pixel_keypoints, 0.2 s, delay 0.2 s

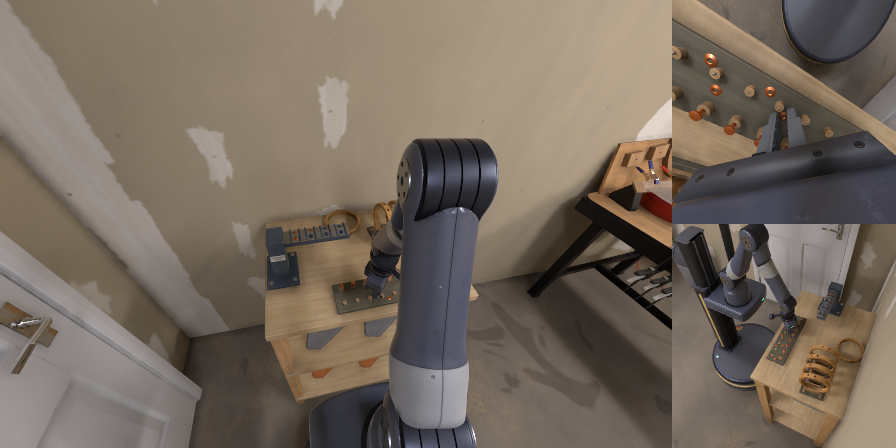R 128 211 781, 0 73 69, -51 59 -63, 13. Base. Head -10 43. Camera 711, 0 -73 -68

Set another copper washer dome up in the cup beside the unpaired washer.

R543552466540585467537592476 B500500500
